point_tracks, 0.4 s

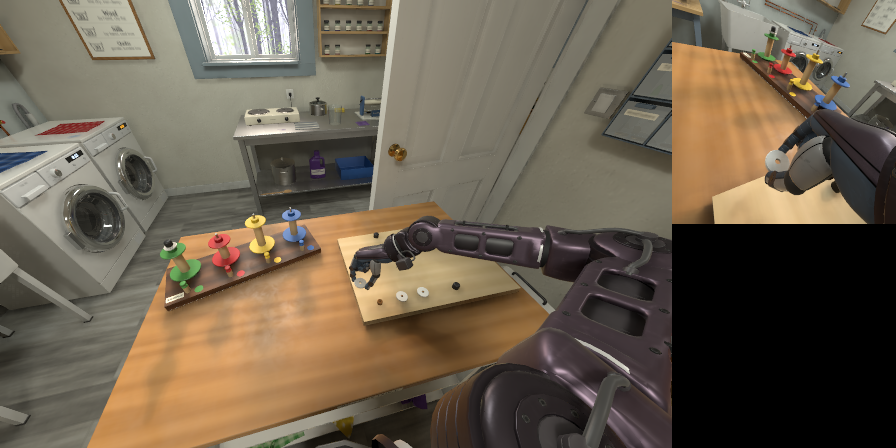R 60 142 556, -21 90 39, -82 -38 43, 15, tips 12 19 105, 12 56 106, 6 38 53, -9 35 48, -18 35 43. Base. Head -32 39. Camera 549, 0 -77 -63
0: (372.7, 238.2, 0.509)
1: (365.5, 283.7, 0.548)
2: (353.2, 276.7, 0.563)
3: (0.012, 0.019, 0.105)
4: (0.012, 0.056, 0.106)
5: (0.006, 0.038, 0.053)
6: (-0.009, 0.035, 0.048)
7: (-0.018, 0.035, 0.043)
base: (0.000, 0.000, 0.000)
head: (-0.562, 0.687)

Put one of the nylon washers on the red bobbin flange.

0: (331.8, 222.2, 0.518)
1: (323.7, 266.2, 0.562)
2: (317.9, 262.1, 0.571)
3: (0.013, 0.029, 0.103)
4: (0.014, 0.046, 0.103)
6: (-0.009, 0.035, 0.047)
7: (-0.017, 0.034, 0.043)
head: (-0.560, 0.687)
